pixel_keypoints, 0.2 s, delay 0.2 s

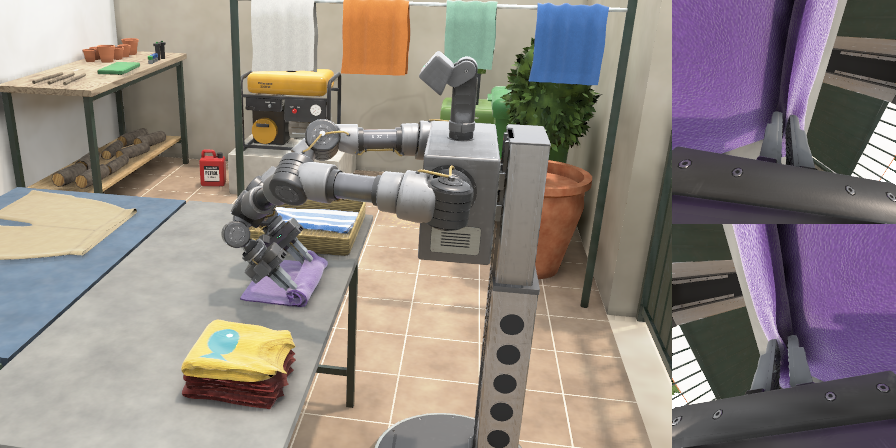R -87 106 2127, 68 73 10, -71 62 33, 11. L -123 172 1957, 69 69 19, 70 -59 -41, 7. Base. Camera 923, 1 -93 -37

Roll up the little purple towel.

R443509500474548500469556499 L424548500457589501453595499 B500500500
